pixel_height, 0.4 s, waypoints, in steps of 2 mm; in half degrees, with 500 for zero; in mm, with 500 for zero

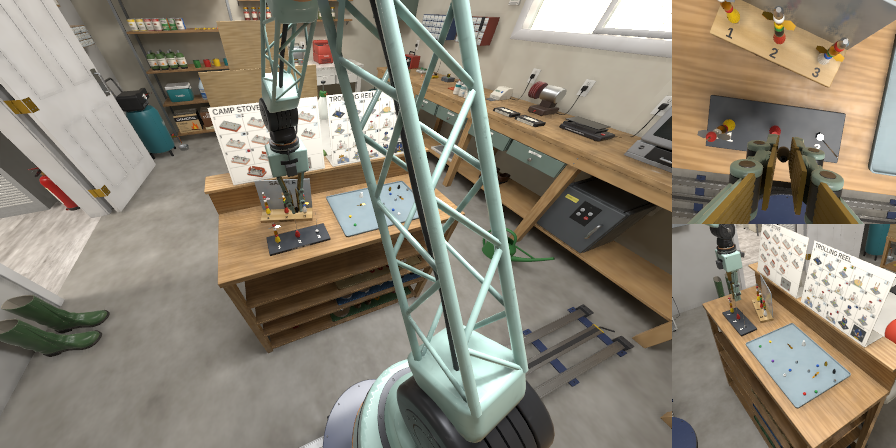R -153 551 660, 1 100 1, 94 -2 34, 14. Camera 1582, 0 70 71, 100 0 0

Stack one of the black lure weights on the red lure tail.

R292209509498500502496
